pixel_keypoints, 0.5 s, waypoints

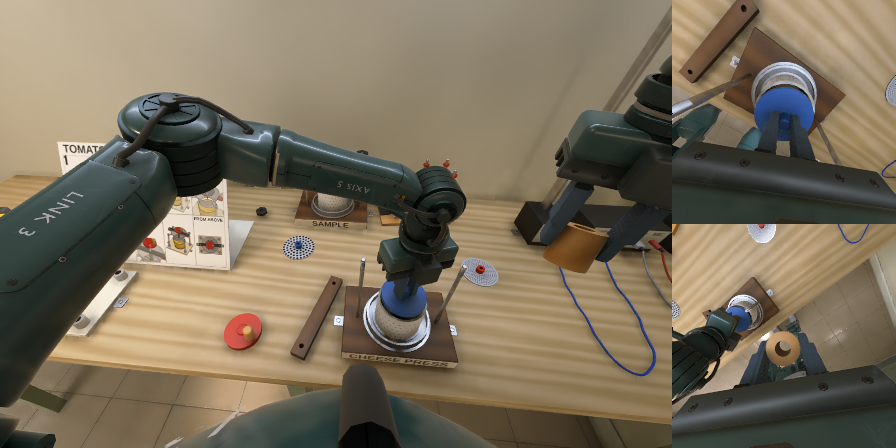R 259 17 281, 0 74 67, 87 33 -37, 39. L 126 119 477, 0 74 67, 97 -17 19, 16. Base. Head 5 42. Camera 546, 0 -74 -67

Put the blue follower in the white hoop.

R835357500710509496770535503 L580535522574598517559603520 B500500500 E499500
